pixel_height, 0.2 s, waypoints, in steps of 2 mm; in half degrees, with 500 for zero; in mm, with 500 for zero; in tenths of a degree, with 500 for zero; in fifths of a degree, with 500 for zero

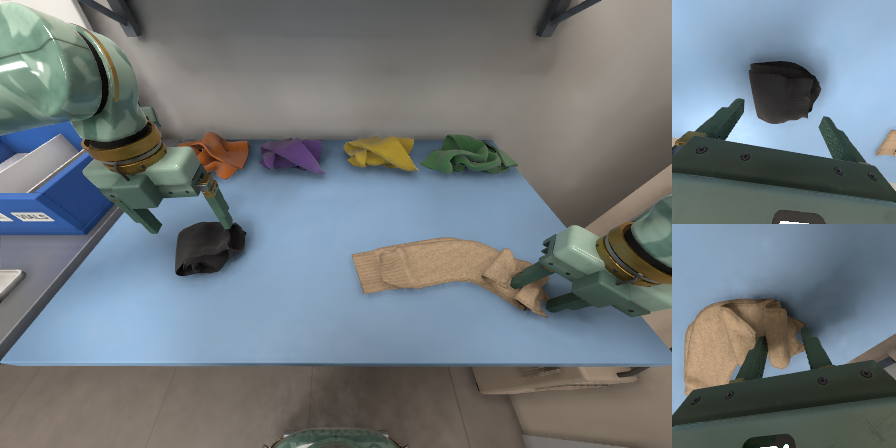R 325 348 147, -11 99 10, 78 15 -61, 47. L -237 276 235, 1 100 0, 100 -1 8, 105. Base. Head 0 50. Camera 1166, 0 77 64, 100 0 0

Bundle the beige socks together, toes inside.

R534291408501500502494 L189221445 B500500500
